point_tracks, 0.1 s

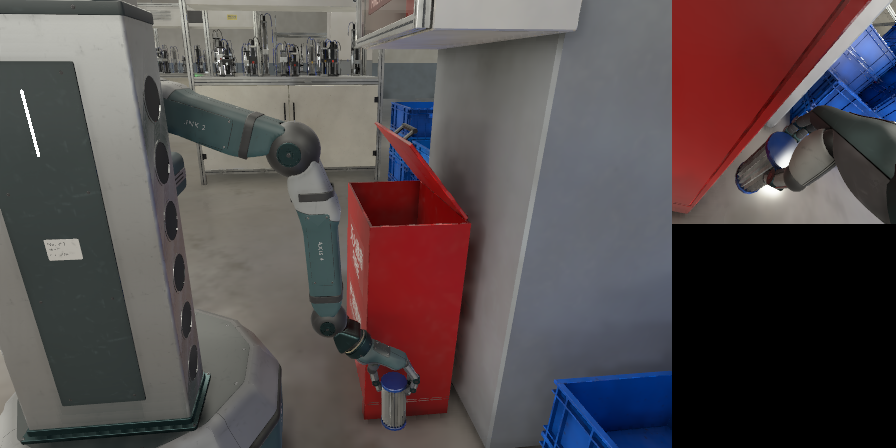R 130 368 921, 15 90 41, 98 -8 -19, 48, tips 15 16 124, 22 79 125, 4 79 125. Camera 838, 0 -93 -36
0: (386.9, 343.9, 0.871)
1: (377.0, 384.8, 0.927)
2: (407.2, 384.8, 0.914)
3: (0.015, 0.016, 0.124)
4: (0.022, 0.079, 0.125)
5: (0.004, 0.079, 0.125)

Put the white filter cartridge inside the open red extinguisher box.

0: (386.6, 342.7, 0.868)
1: (380.3, 383.9, 0.922)
2: (403.8, 383.9, 0.912)
3: (0.018, 0.040, 0.119)
4: (0.021, 0.061, 0.122)
5: (0.004, 0.072, 0.124)
